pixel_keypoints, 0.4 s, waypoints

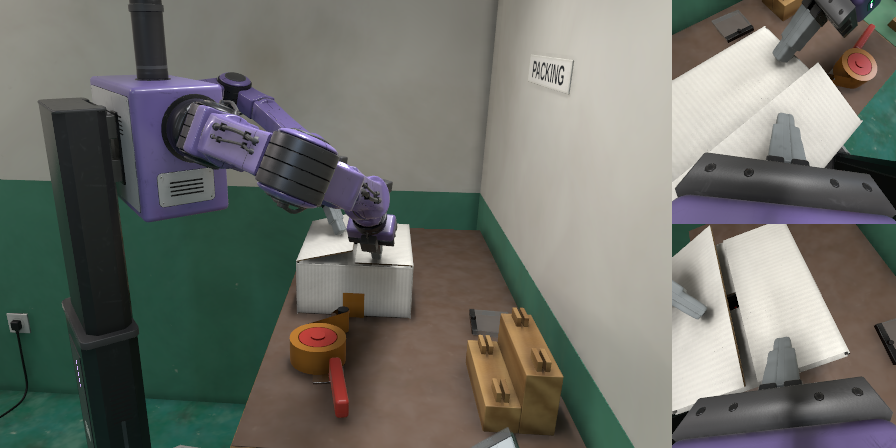R 90 60 1221, 16 52 84, 96 9 -25, 0. L 7 9 1307, 35 90 -26, -84 17 -52, 0. Base. Camera 601, 1 -95 -32

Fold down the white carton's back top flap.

R535498500534539501546541499 L486453484494526474517515498 B500500500
